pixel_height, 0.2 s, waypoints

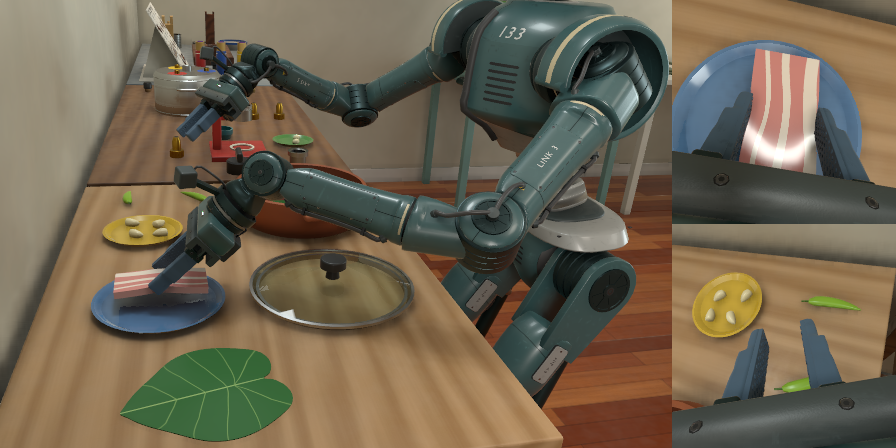R -273 322 1225, -61 61 -50, -63 1 78, 29. L -226 420 807, -71 69 -13, -18 0 98, 53. Base. Camera 466, 2 38 93, 100 -5 0

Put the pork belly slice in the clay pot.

R188131144500499501500 L164245084500500500496 B500500500
